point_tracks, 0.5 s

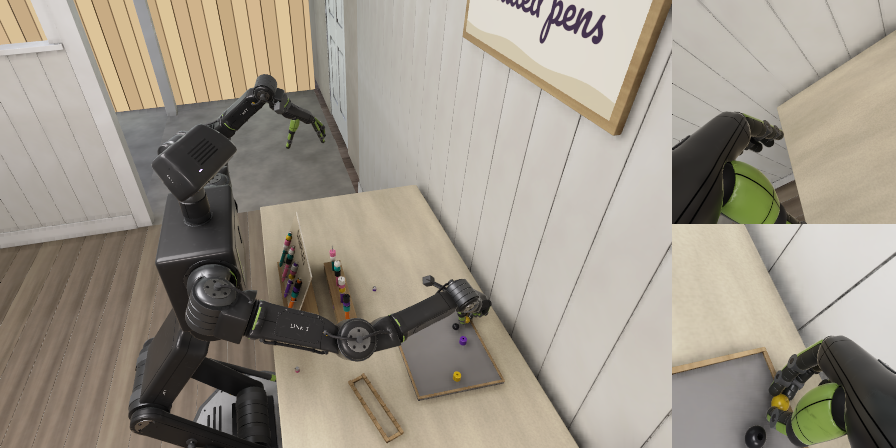R 371 269 1267, 5 78 62, 64 -50 58, 10, tips 16 35 124, 24 58 125, 6 63 125, -10 40 64, -21 39 58. L -101 -272 1471, 5 79 62, -95 22 -21, 96, tips 15 12 123, 21 -106 124, 4 -106 125, -13 -107 122, -28 -104 102. Base. Camera 1035, -5 -79 -62
0: (470.1, 287.9, 1.192)
1: (461.9, 320.3, 1.258)
2: (466.9, 313.6, 1.275)
3: (0.016, 0.035, 0.124)
4: (0.024, 0.058, 0.125)
5: (0.006, 0.063, 0.125)
6: (-0.010, 0.040, 0.064)
7: (-0.021, 0.039, 0.058)
10: (301.2, 107.0, 1.397)
11: (287.5, 144.4, 1.459)
12: (321.3, 138.1, 1.483)
13: (0.015, 0.012, 0.123)
14: (0.021, -0.106, 0.124)
15: (0.004, -0.106, 0.125)
16: (-0.013, -0.107, 0.122)
17: (-0.028, -0.104, 0.102)
base: (0.000, 0.000, 0.000)

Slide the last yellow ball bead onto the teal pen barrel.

0: (466.0, 277.2, 1.178)
1: (458.7, 309.6, 1.245)
2: (461.9, 305.2, 1.257)
3: (0.015, 0.040, 0.123)
4: (0.023, 0.057, 0.125)
5: (0.006, 0.058, 0.123)
6: (-0.010, 0.041, 0.059)
7: (-0.020, 0.039, 0.054)
10: (301.2, 107.1, 1.397)
11: (287.6, 144.4, 1.459)
12: (321.3, 138.1, 1.483)
